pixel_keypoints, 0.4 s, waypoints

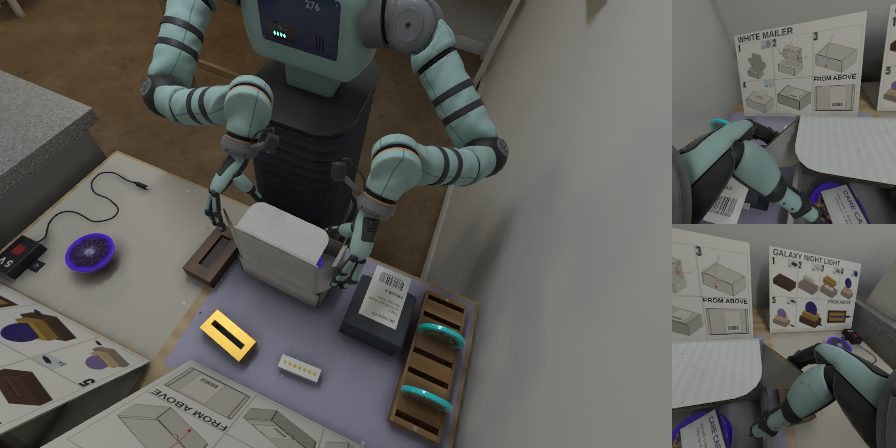R -177 -17 641, 28 79 55, -87 45 -19, 76, tips 13 -5 105, 18 84 105, 3 83 105. L -7 60 611, -61 38 70, -16 -92 36, 81, tips 13 11 103, 17 -89 104, 4 -90 105. Base. Camera 704, 10 -54 -84

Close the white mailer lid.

R376401500430468501382503499t500500500i500499500m500500500 L546534427507519464497595455t500500500i500500500m500500500 B500500500
